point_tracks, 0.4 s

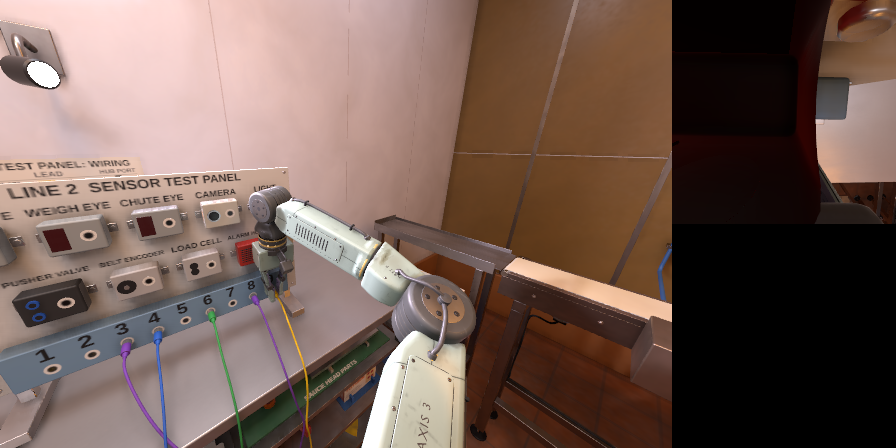R -162 174 592, -10 88 46, 80 -20 56, 13. Base. Head -22 19. Camera 1354, 0 -94 -33
0: (272.3, 251.5, 0.537)
1: (267.5, 291.4, 0.583)
2: (279.6, 286.7, 0.601)
base: (0.000, 0.000, 0.000)
head: (-0.391, 0.338)

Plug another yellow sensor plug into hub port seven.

0: (272.4, 251.6, 0.537)
1: (264.7, 292.5, 0.578)
2: (282.3, 285.8, 0.606)
